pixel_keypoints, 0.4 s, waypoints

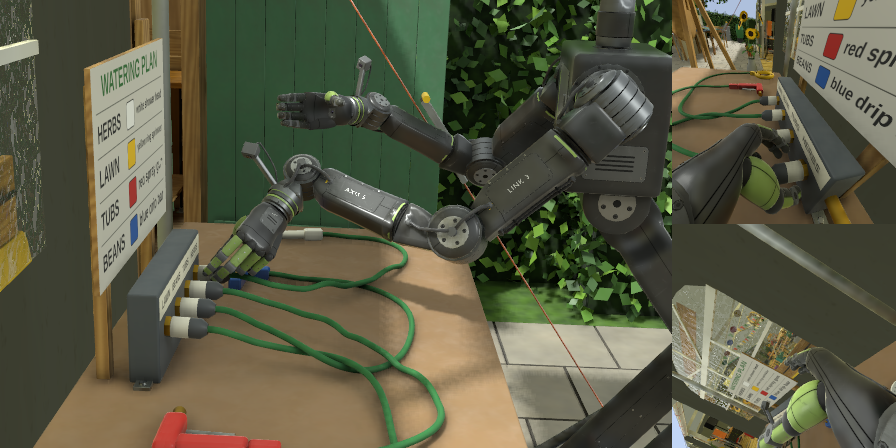R -50 -242 1832, -14 12 -98, -99 -4 13, 96, tips 15 -12 123, 21 106 124, 4 106 125, -13 107 122, -28 104 102. L -202 71 1550, -71 68 17, -4 -28 96, 49, tips 16 -15 124, 24 -79 125, 6 -79 125, -10 -41 65, -22 -39 59. Camera 600, 3 -96 -28

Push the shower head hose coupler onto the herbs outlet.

R483318500 L457457477406519485403543470t499511500i500490500m500489500r500500502l500500500
